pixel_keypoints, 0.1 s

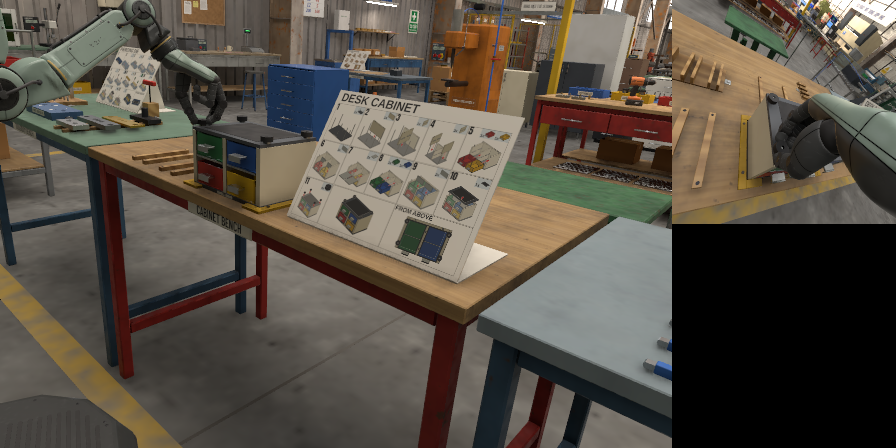R -330 -260 1253, -2 93 36, 96 -9 27, 17, tips 18 39 147, 31 75 149, 7 75 148, -14 51 68. Base. Camera 1233, 6 -94 -34

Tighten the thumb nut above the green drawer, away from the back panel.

R363265501362341504371340497t506534486i497485495m500486494r500500500 B500500500
